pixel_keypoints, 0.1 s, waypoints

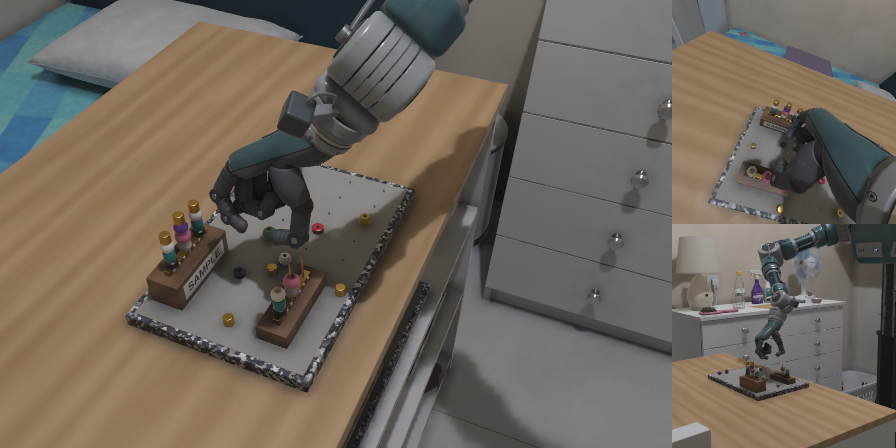R -78 17 678, -10 90 42, -86 -28 42, 18, tips 17 24 106, 17 70 108, 7 43 74, -10 41 66, -21 39 60. Base. Camera 571, -1 -73 -68

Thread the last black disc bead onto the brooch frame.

R422354507428527509400504518t500500500m500500500l499500500 B500499500
